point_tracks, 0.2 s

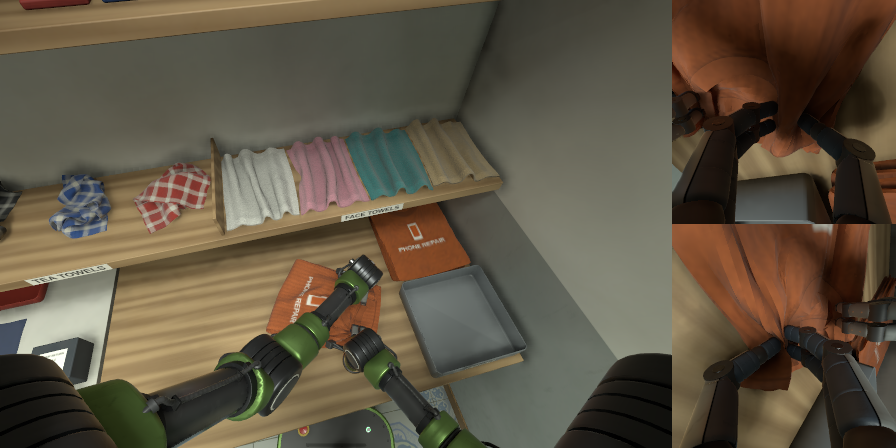R 59 338 939, 5 -9 99, 24 -97 -10, 2, tips 0 -11 142, 12 7 147, -12 8 146. L 82 230 1002, -2 68 73, 22 -71 67, 21, tips 0 23 144, 12 -14 146, -12 -16 146. Base. Head 0 54. Camera 988, 0 -58 -81
0: (355.1, 353.8, 0.819)
1: (353.6, 337.0, 0.940)
2: (355.4, 330.4, 0.938)
3: (0.000, -0.011, 0.142)
4: (0.012, 0.007, 0.147)
5: (-0.012, 0.008, 0.146)
10: (363.6, 272.8, 0.914)
11: (361.3, 288.3, 1.016)
12: (359.3, 299.2, 0.988)
13: (0.000, 0.023, 0.144)
14: (0.012, -0.014, 0.146)
15: (-0.012, -0.016, 0.146)
base: (0.000, 0.000, 0.000)
head: (-0.001, 0.951)

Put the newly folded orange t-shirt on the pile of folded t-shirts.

0: (355.1, 353.8, 0.820)
1: (353.7, 336.8, 0.940)
2: (355.3, 330.7, 0.938)
3: (0.000, 0.016, 0.126)
4: (0.012, -0.021, 0.131)
5: (-0.012, -0.018, 0.131)
10: (364.4, 271.0, 0.916)
11: (362.7, 282.4, 1.028)
12: (359.2, 301.6, 0.980)
13: (0.000, 0.034, 0.145)
14: (0.012, -0.034, 0.146)
15: (-0.012, -0.035, 0.146)
head: (0.000, 0.951)
